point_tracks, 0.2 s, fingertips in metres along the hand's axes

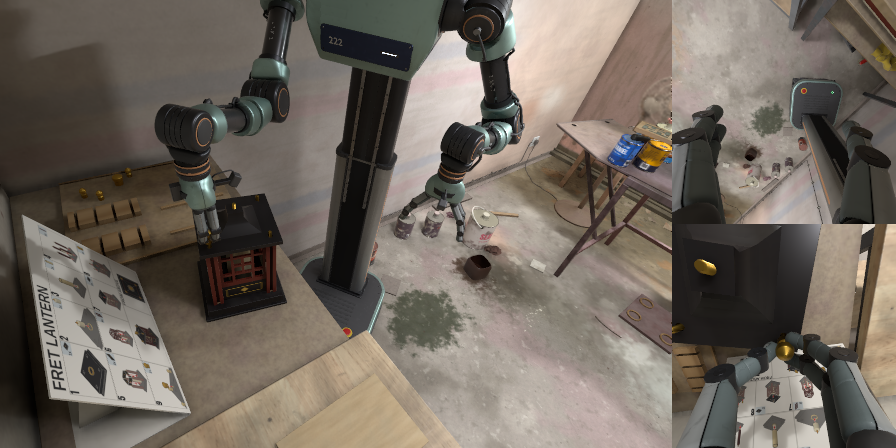R -266 21 775, -7 77 64, 52 58 -63, 5, tips 0 -14 145, 12 10 146, -12 6 146. L 243 0 959, -11 73 67, -92 -33 21, 126, tips 0 75 145, 12 -74 147, -12 -74 147. Base. Camera 1669, 11 -74 -67
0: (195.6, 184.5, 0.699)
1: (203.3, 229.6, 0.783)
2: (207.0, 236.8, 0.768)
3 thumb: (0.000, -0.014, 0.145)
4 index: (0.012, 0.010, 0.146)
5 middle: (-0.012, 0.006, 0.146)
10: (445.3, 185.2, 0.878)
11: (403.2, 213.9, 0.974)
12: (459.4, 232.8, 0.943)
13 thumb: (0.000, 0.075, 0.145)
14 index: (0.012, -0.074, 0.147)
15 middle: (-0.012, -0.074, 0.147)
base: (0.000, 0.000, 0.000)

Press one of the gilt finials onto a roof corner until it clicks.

0: (196.0, 187.1, 0.703)
1: (204.0, 232.4, 0.786)
2: (206.9, 238.2, 0.773)
3 thumb: (0.000, -0.008, 0.143)
4 index: (0.012, 0.003, 0.143)
5 middle: (-0.012, 0.004, 0.145)
10: (445.2, 185.1, 0.878)
11: (403.1, 213.9, 0.974)
12: (459.4, 232.7, 0.943)
